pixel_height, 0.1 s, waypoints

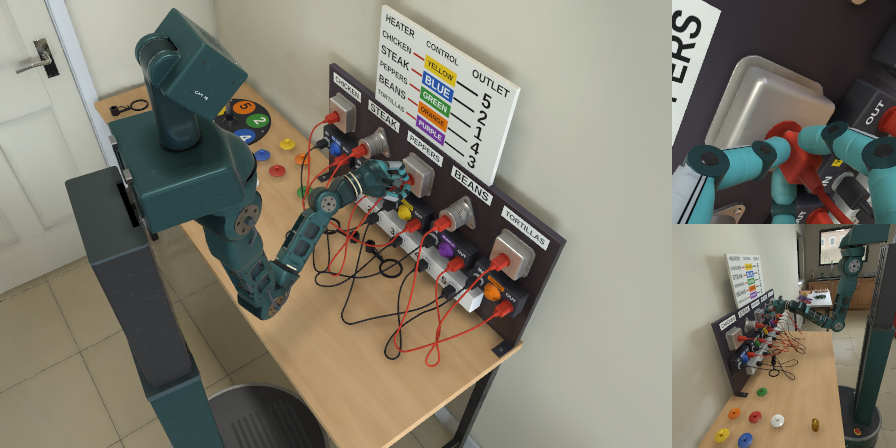R 185 989 1073, 76 45 47, -39 89 -22, 14, tips 0 -4 150, 18 10 151, -19 11 152. Base. Camera 1308, 1 73 68, 100 -1 0

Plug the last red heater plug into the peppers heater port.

R403178319500500501503t500498500i501500500m499500500 B500500500
